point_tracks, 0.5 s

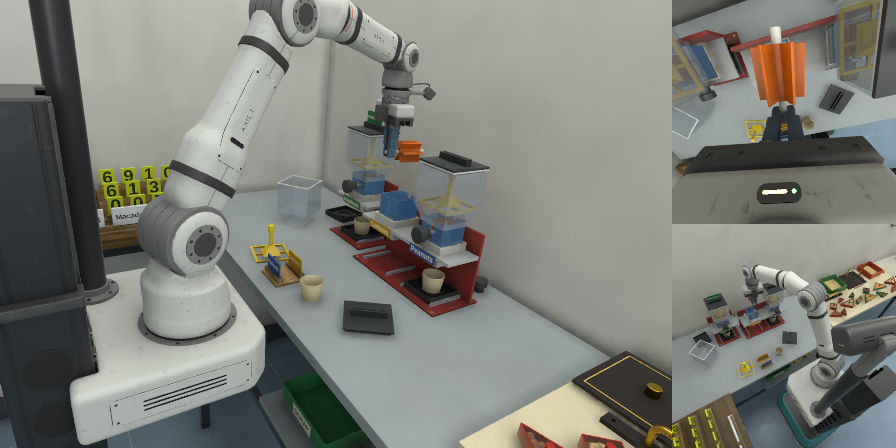R 133 -180 1132, -7 92 38, 38 38 -85, 9. Base. Camera 585, 7 -92 -38
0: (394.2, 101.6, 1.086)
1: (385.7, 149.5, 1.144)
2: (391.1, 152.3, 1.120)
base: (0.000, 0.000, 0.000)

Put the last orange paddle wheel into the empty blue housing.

0: (390.0, 134.7, 1.123)
1: (382.1, 180.0, 1.176)
2: (386.9, 182.3, 1.161)
